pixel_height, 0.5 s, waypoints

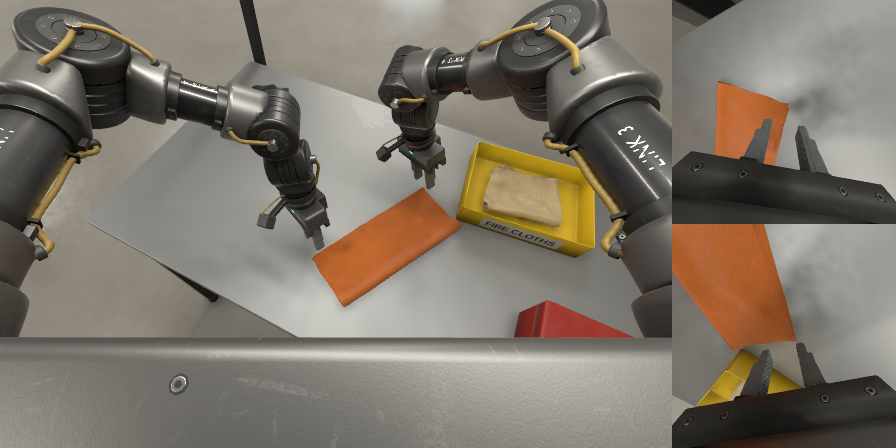R 219 611 468, 31 95 -11, -48 25 84, 35. L -49 611 302, 15 96 -22, -55 27 79, 34. Base. Head 0 61. Camera 674, 0 87 48, 100 0 0

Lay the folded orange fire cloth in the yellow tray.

R419179090515541518499 L311223087506454512499 B500500500
